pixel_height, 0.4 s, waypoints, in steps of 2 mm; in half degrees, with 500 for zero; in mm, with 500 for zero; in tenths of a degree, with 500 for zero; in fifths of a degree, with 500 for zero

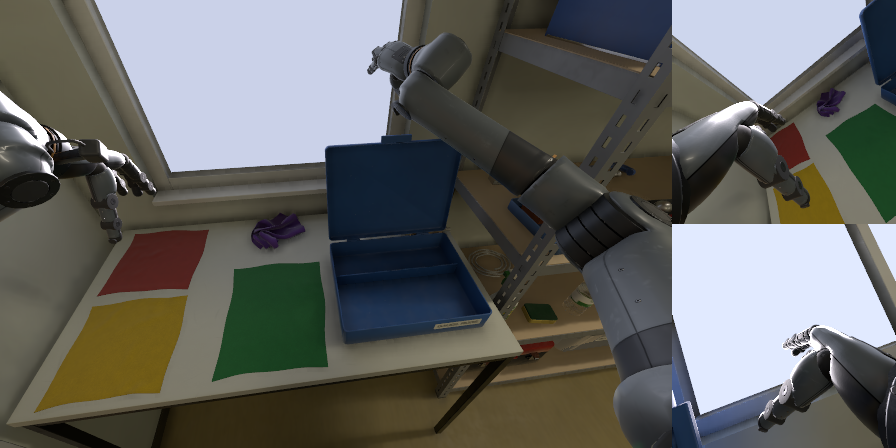R 128 210 729, 14 68 72, -61 -51 60, 96, tips 17 -13 122, 29 106 123, 6 107 125, -18 107 121. L -339 297 365, 0 100 0, 14 0 -99, 96, tips 17 13 122, 29 -106 123, 6 -107 125, -18 -107 121. Base. Head -8 42. Camera 1495, 0 67 74, 100 0 0

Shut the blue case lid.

R396100629461527532500t500500500i500500500m500500500r500500500 L128209599 B500500500
